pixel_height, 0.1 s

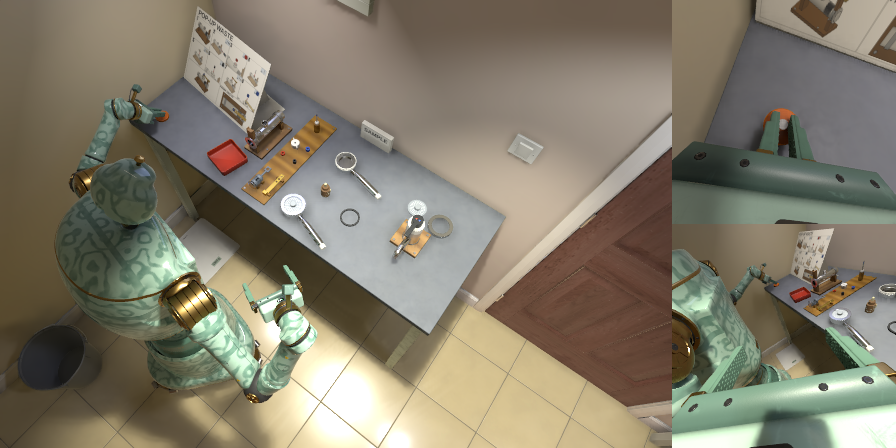R -154 1171 427, -46 36 81, 88 7 47, 110. L -665 1426 1223, 42 71 56, 79 1 -61, 13. Base. Camera 1456, 3 89 46, 100 -3 0

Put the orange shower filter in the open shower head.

R266278285 L158109046500501500496 B500500500
